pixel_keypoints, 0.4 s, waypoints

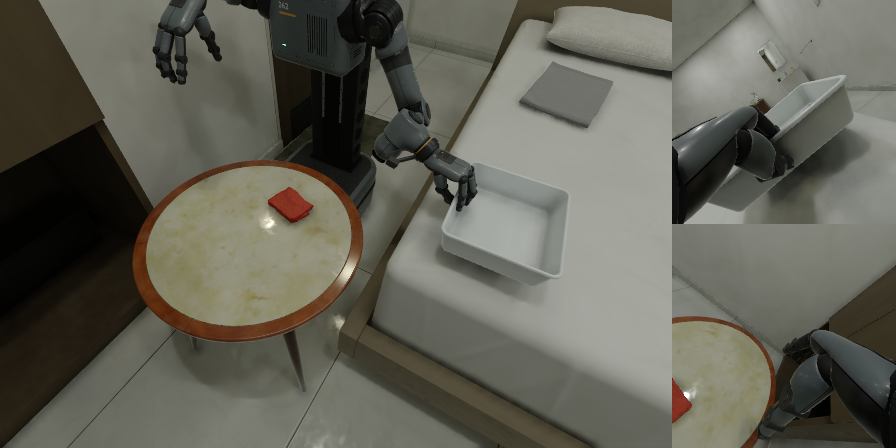R -297 -341 708, -3 64 77, -49 66 -57, 96, tips 17 -13 122, 29 106 124, 6 107 125, -18 107 121. L 293 -48 795, 33 80 51, -73 -13 67, 0, tips 17 -38 123, 24 -52 125, 6 -52 123, -13 -49 121. Camera 1285, 3 -64 -77

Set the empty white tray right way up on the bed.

R344166500 L608418532610480532621482526t504472487i498519491m500504499r501506497
